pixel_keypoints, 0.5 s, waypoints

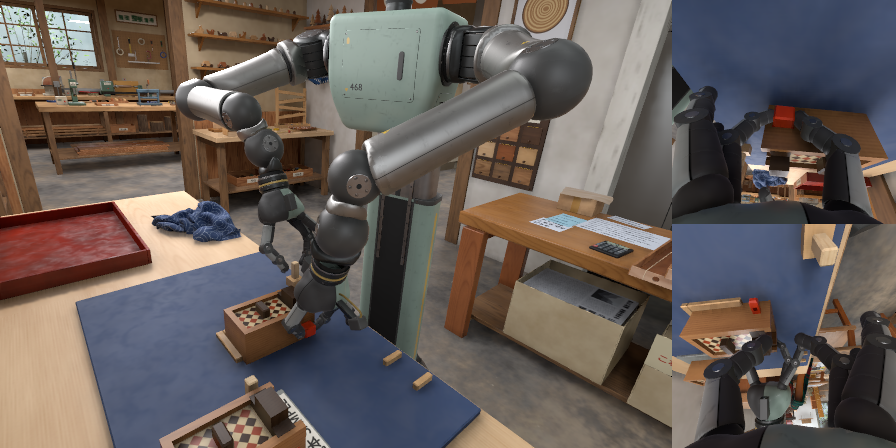R -86 75 738, 24 97 5, 78 -22 58, 25, tips 0 -23 144, 23 88 140, 0 20 146, -23 87 140. L -48 185 655, -24 75 61, -78 23 -59, 17, tips 0 18 144, 23 -80 145, 0 -16 146, -23 -82 144. Base. Camera 460, 5 -93 -37

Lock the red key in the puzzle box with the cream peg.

R444461607448543605468533606t500500500i500515489m500501500r500514490 L487588501467656507478649494t500474487i500500500m500540475r500500500 B500500500
